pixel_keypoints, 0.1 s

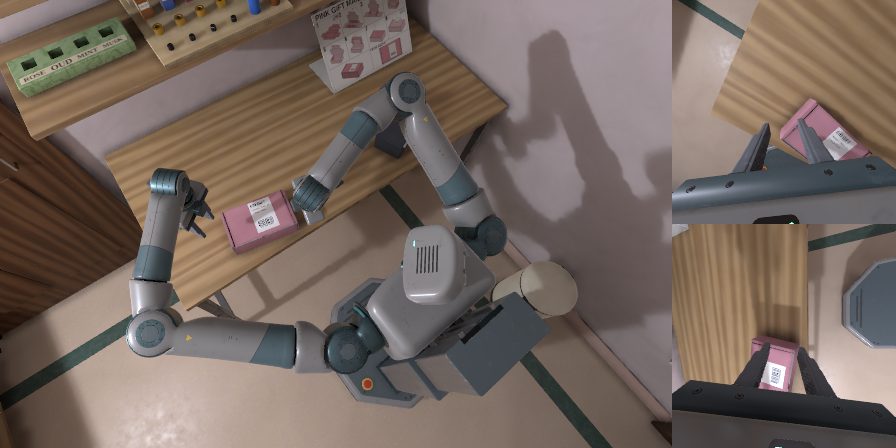R -96 -54 1128, -15 7 99, 37 93 -1, 51. L -397 4 1111, -1 38 92, 29 -88 37, 51. Base. Camera 1205, 1 -38 -92

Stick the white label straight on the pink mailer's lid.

done
